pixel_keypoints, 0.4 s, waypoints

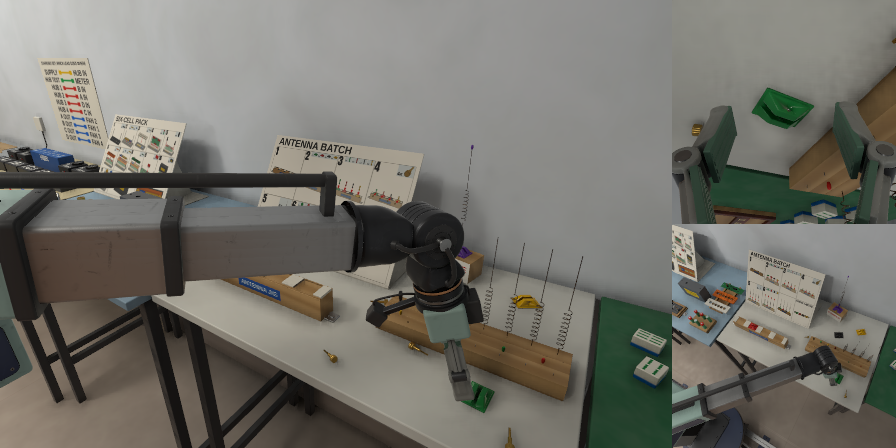R 178 213 568, 29 89 36, 12 -41 91, 68. Base. Camera 476, -2 -91 -41

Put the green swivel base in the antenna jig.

R626619492644743520621702476 B500500500
